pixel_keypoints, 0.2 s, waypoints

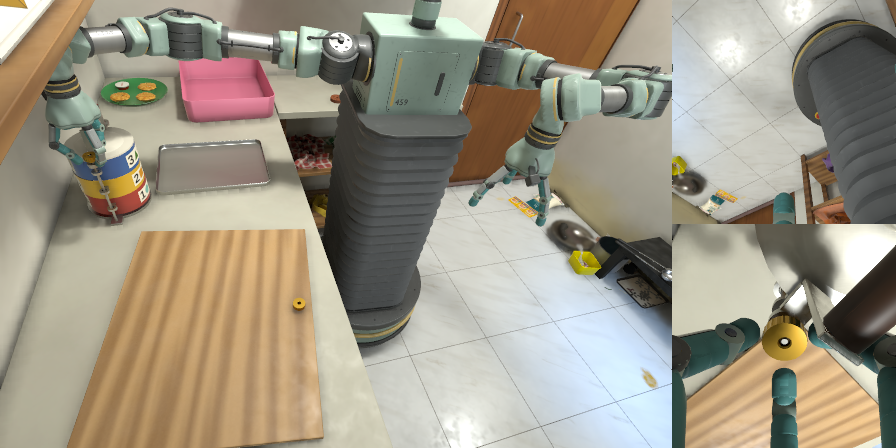R -546 -151 830, -10 71 69, 90 -23 37, 36, tips 0 -26 147, 23 14 146, -22 13 146. L 384 -55 834, -10 72 69, -98 5 -20, 142, tips 0 82 147, 71 -41 147, -71 -41 147. Base. Camera 732, 10 -72 -69

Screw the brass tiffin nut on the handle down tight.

R235323500244400502269395499t500505500i497498500m502498500 L694395500636464500700460500 B500500500
